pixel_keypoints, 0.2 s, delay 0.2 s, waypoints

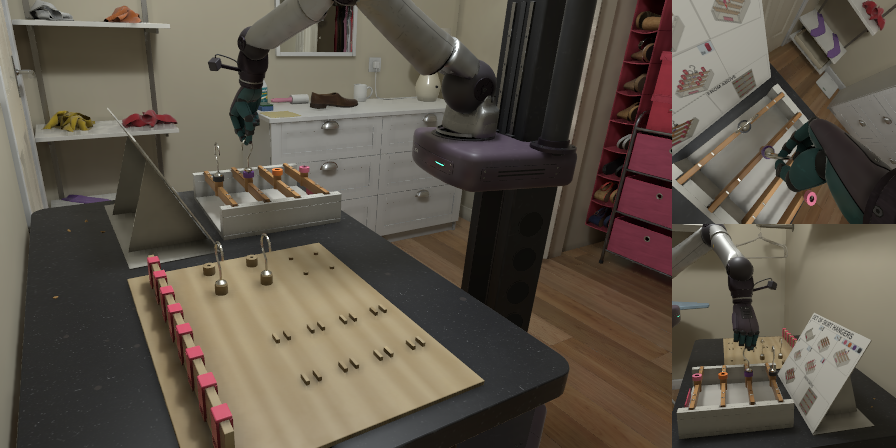R -226 -215 1268, 22 97 6, -60 9 80, 0, tips 16 41 121, 17 55 122, 7 43 71, -10 40 63, -21 40 56. Base. Camera 1223, 3 -93 -37

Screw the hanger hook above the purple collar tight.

R391289456416352500406360486t499488503i498511504m500500503r500500503l500500503 B500500500
